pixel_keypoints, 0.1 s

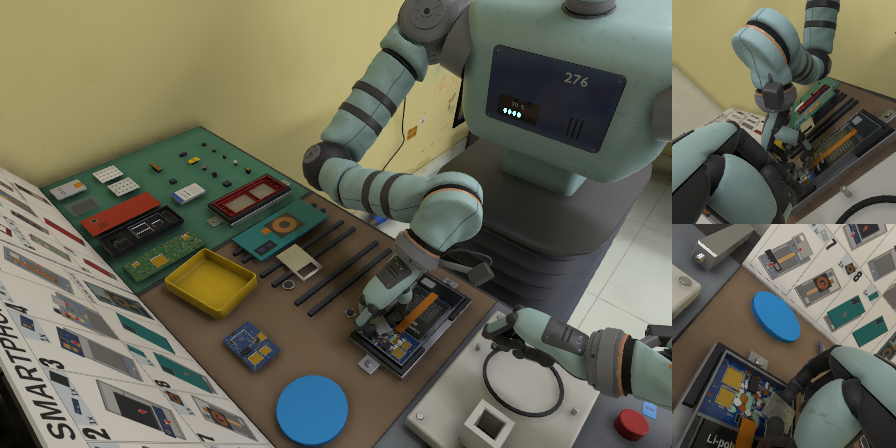R 64 148 628, -3 77 64, -88 28 -38, 9, tips 14 24 90, 15 54 91, 6 37 54. L 198 151 536, -34 49 80, 74 67 -10, 0, tips 18 -37 67, 15 -38 104, 5 -37 62. Base. Camera 537, 1 -77 -64

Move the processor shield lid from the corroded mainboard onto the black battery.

R556563500553646497541654502t500505498i500495498m500500500 L734634500t500500500i500500501m500500500 B500500500
